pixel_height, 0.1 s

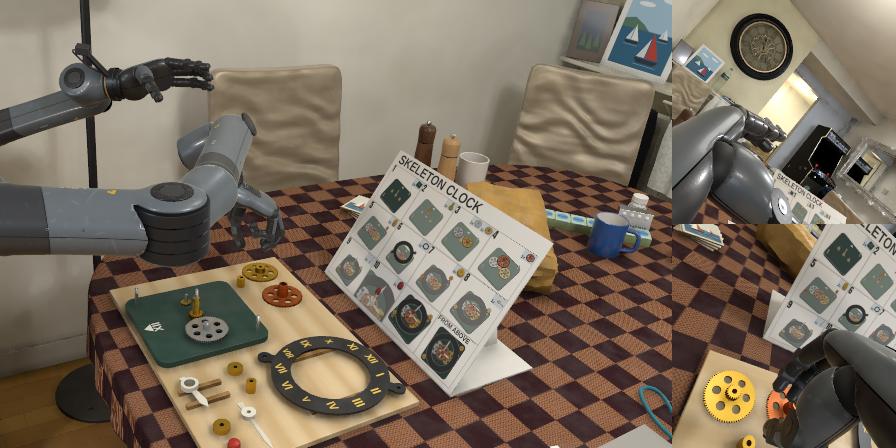R -89 630 1164, -2 100 2, 97 1 24, 27, tips 17 25 123, 25 69 125, 6 69 125, -13 40 67. L -257 378 1305, 76 3 -65, -63 30 -72, 96, tips 17 13 122, 29 -106 123, 6 -107 125, -18 -107 121. Base. Camera 736, 5 44 90, 99 -11 0

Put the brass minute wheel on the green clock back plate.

R258246077501491499500t500500500i500500500m500500500r500500500 L181083358 B500500500
